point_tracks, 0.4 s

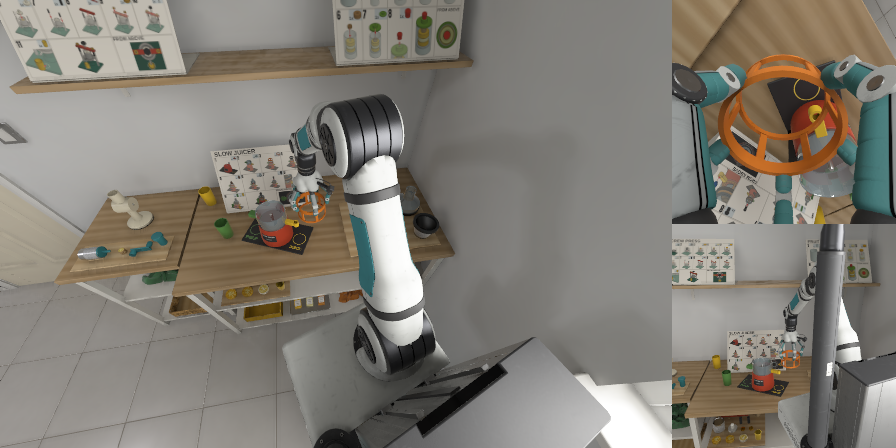R -99 -88 894, 0 62 79, -100 2 -2, 106, tips 0 -62 146, 58 -20 146, 36 49 146, -36 49 146, -58 -19 146. Base. Camera 1647, 0 -62 -78
0: (306.6, 176.4, 0.799)
1: (325.7, 200.1, 0.895)
2: (293.2, 200.7, 0.892)
3: (0.000, -0.062, 0.146)
4: (0.058, -0.020, 0.146)
5: (0.036, 0.049, 0.146)
6: (-0.036, 0.049, 0.146)
7: (-0.058, -0.019, 0.146)
base: (0.000, 0.000, 0.000)

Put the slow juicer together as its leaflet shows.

0: (275.1, 169.2, 0.785)
1: (295.9, 195.3, 0.876)
2: (267.1, 193.6, 0.882)
3: (0.000, -0.047, 0.146)
4: (0.033, -0.011, 0.142)
5: (0.021, 0.028, 0.142)
6: (-0.021, 0.029, 0.144)
7: (-0.033, -0.011, 0.142)
